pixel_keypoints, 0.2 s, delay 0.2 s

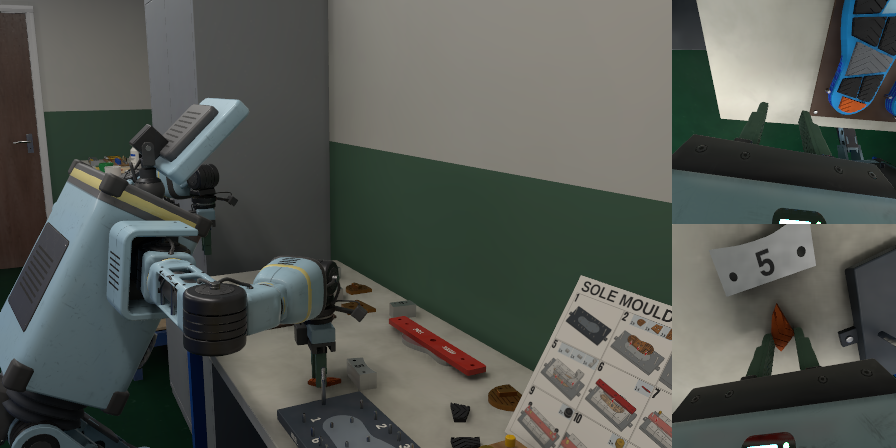R -34 307 1300, 2 98 20, 23 19 -95, 29. L -372 71 1869, 1 98 21, 29 20 -94, 44. Base. Camera 584, -1 -98 -21

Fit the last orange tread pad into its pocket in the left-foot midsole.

R480595503480675501483687505 L369474500 B500500500
